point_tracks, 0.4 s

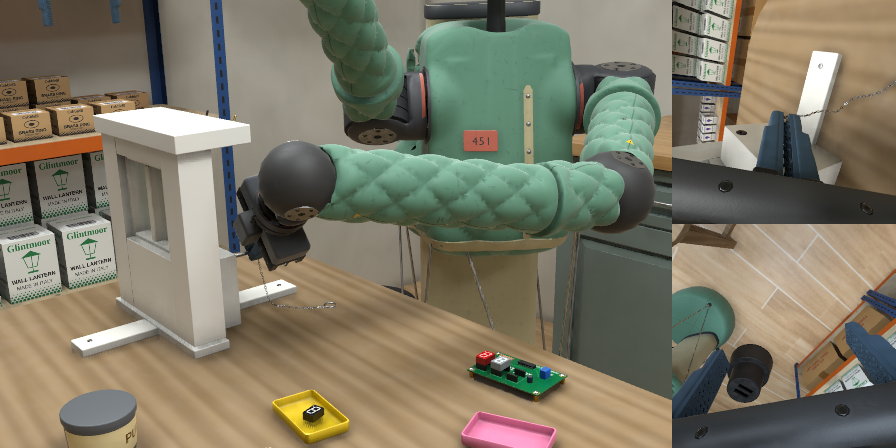R -449 -364 1417, 4 96 28, -100 4 2, 110. L -108 33 1076, -31 39 87, 40 88 -25, 4. Camera 421, -4 -96 -28
0: (71.7, -55.1, 1.383)
1: (117.3, 15.2, 1.416)
2: (44.2, 18.2, 1.418)
10: (276.9, 211.3, 0.972)
11: (258.1, 255.1, 1.073)
12: (251.4, 239.5, 1.079)

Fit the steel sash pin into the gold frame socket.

0: (72.0, -55.2, 1.383)
1: (117.5, 15.1, 1.415)
2: (44.4, 18.0, 1.418)
10: (264.3, 213.5, 0.962)
11: (245.9, 256.5, 1.063)
12: (240.2, 243.0, 1.068)
